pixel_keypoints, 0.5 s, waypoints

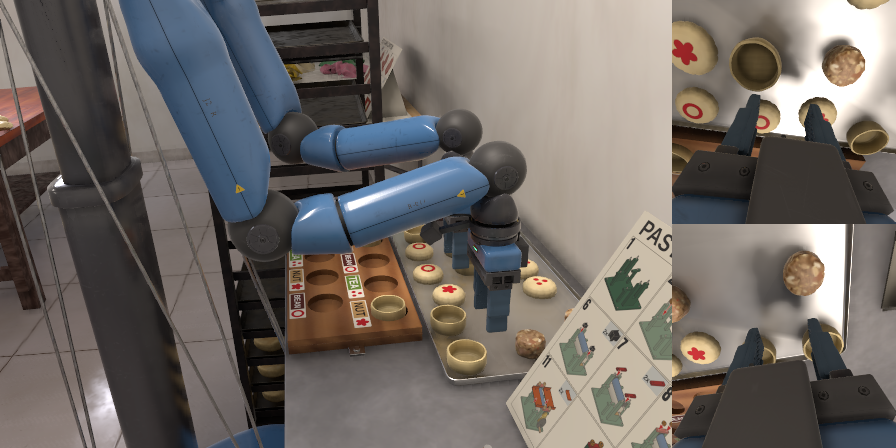R 229 131 862, 7 91 41, 6 40 -91, 53. L 215 53 1037, 6 91 41, 6 40 -91, 52. Base. Camera 544, -7 -91 -40

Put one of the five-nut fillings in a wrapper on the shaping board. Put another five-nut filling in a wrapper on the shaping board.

R697533471683625471700664474 L659466450661578453649551451 B500500500
